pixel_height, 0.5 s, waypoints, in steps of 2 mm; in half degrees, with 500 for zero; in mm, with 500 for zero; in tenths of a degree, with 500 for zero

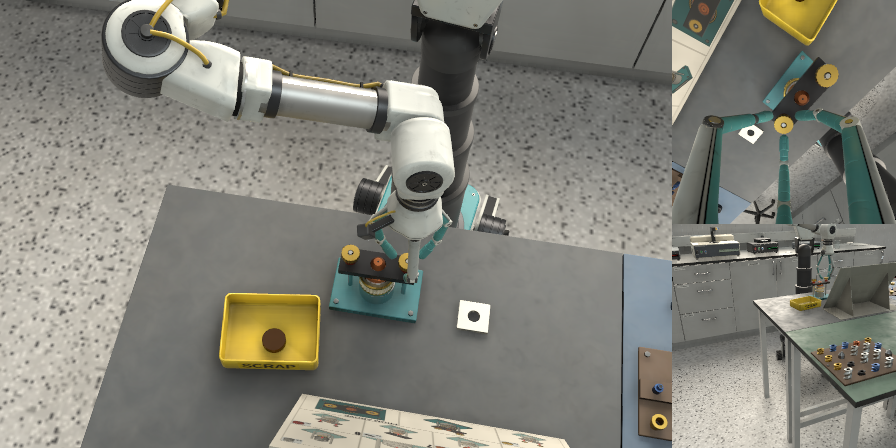R 103 1151 574, 0 100 0, 2 0 100, 40, tips 0 -26 199, 23 13 200, -23 13 200. Base. Camera 2065, -1 87 49, 100 1 0

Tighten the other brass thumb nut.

R406260457499376500487t500506500i494497500m507496500 B500500500
